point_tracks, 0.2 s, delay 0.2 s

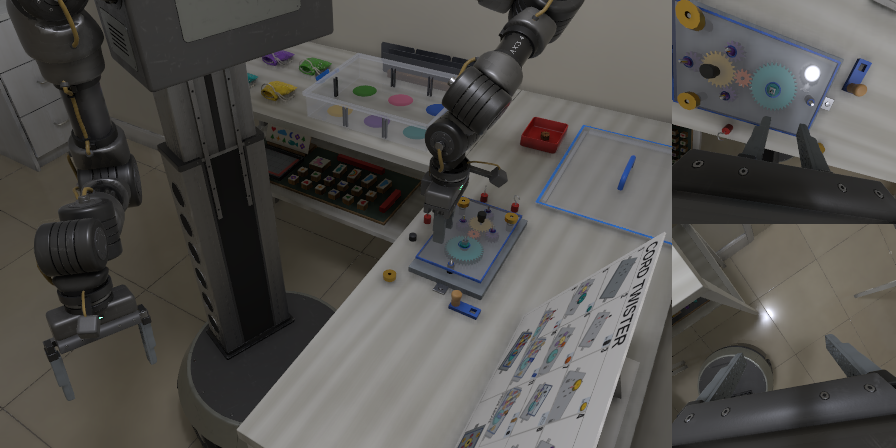R -333 219 841, 8 90 42, -81 30 -51, 110. L 203 10 1078, 4 76 64, -47 58 -66, 37. Base. Camera 789, -4 -77 -64
0: (89.0, 302.3, 0.791)
1: (152.6, 352.4, 0.874)
2: (63.9, 390.7, 0.808)
10: (447.6, 176.4, 1.001)
11: (436.9, 237.2, 1.059)
12: (447.2, 219.5, 1.097)
base: (0.000, 0.000, 0.000)

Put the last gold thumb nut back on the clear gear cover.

0: (88.5, 302.4, 0.790)
1: (152.3, 352.5, 0.874)
2: (63.6, 390.9, 0.808)
10: (400.9, 200.3, 0.984)
11: (402.9, 261.6, 1.039)
12: (394.7, 241.2, 1.083)
